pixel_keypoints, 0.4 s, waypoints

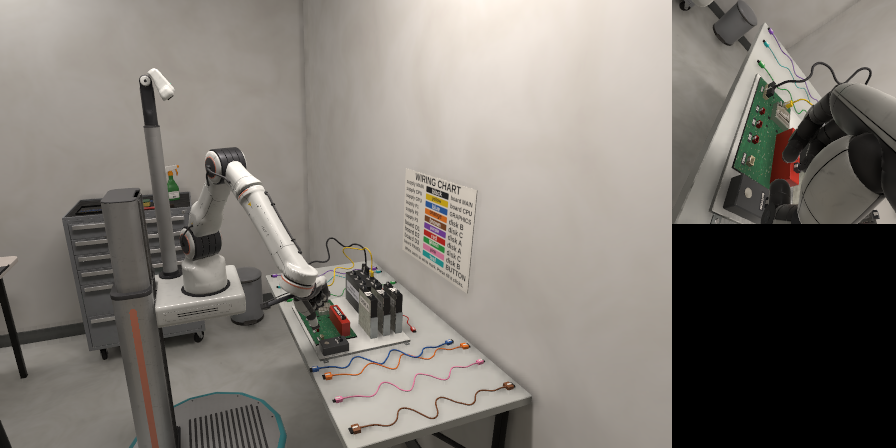R -67 302 1309, 30 83 48, -20 -43 88, 11, tips 25 43 154, 25 90 157, 9 62 106, -14 57 94, -30 55 85. Base. Camera 814, -1 -96 -29

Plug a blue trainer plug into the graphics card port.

R484627470481678472480669466t500500500i500500500m500500500r499500500l500500500 B500500500
